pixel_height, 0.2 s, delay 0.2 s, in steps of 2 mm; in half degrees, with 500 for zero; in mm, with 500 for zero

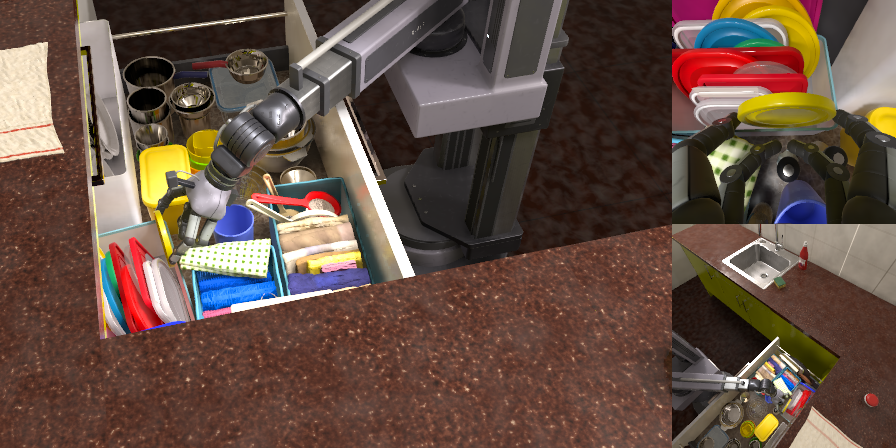R -277 1126 960, -57 79 -21, -35 0 94, 101, tips 18 -55 146, 18 62 146, -18 11 144, -18 -11 144. Camera 1726, 1 75 66, 100 -1 0

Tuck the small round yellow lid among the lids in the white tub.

R175243291505500485486t500514501i500479502m500500500r500500500
